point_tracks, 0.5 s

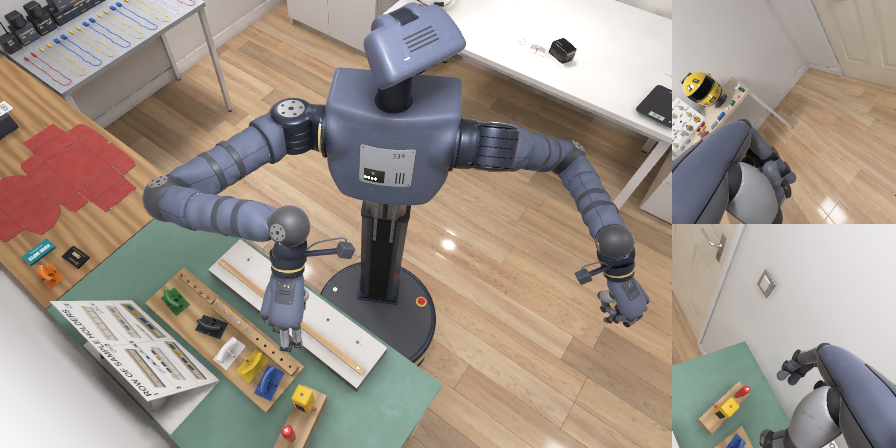R -74 196 933, 4 52 85, -15 84 -51, 59, tips 15 9 124, 24 81 126, 6 85 125, -10 40 66, -21 39 59. L 650 226 1142, 3 55 83, -53 -70 48, 0, tips 21 -44 80, 18 -47 124, 6 -44 74, -10 -40 66, -22 -38 60. Base. Camera 1444, -3 -55 -84
0: (289.4, 299.7, 0.831)
1: (300.7, 304.7, 0.953)
2: (292.8, 343.3, 0.913)
3: (0.015, 0.009, 0.124)
4: (0.024, 0.081, 0.126)
5: (0.006, 0.085, 0.125)
6: (-0.010, 0.040, 0.066)
7: (-0.021, 0.039, 0.059)
10: (631.8, 296.4, 1.042)
11: (604.0, 314.4, 1.147)
12: (610.7, 321.1, 1.137)
13: (0.021, -0.044, 0.080)
14: (0.018, -0.047, 0.124)
15: (0.006, -0.044, 0.074)
16: (-0.010, -0.040, 0.066)
17: (-0.022, -0.038, 0.060)
base: (0.000, 0.000, 0.000)

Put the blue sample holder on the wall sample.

0: (267.1, 328.0, 0.949)
1: (286.5, 334.5, 1.061)
2: (273.5, 351.1, 1.047)
3: (0.015, 0.028, 0.124)
4: (0.024, 0.065, 0.126)
5: (0.006, 0.069, 0.125)
10: (631.8, 296.6, 1.042)
11: (604.1, 314.6, 1.147)
12: (610.8, 321.2, 1.137)
13: (0.022, -0.044, 0.080)
14: (0.017, -0.049, 0.125)
15: (0.006, -0.043, 0.074)
16: (-0.010, -0.040, 0.067)
17: (-0.023, -0.039, 0.060)
